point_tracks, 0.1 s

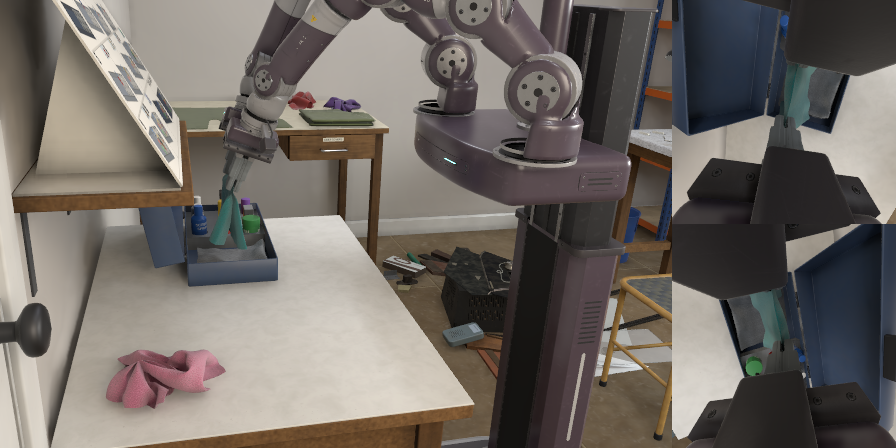R -222 -115 1372, -31 95 5, -90 -28 -32, 4. L -202 -81 1286, -41 81 42, 90 28 33, 4. Base. Camera 574, 3 -94 -35
0: (247.2, 113.9, 1.367)
1: (235.0, 170.2, 1.376)
2: (224.2, 166.7, 1.368)
10: (254.1, 128.9, 1.235)
11: (238.3, 183.8, 1.290)
12: (226.8, 180.2, 1.282)
base: (0.000, 0.000, 0.000)

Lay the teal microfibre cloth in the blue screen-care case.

0: (242.3, 117.9, 1.370)
1: (225.7, 172.8, 1.378)
2: (216.8, 169.3, 1.371)
10: (249.5, 133.8, 1.240)
11: (229.4, 187.1, 1.291)
12: (219.9, 183.6, 1.284)
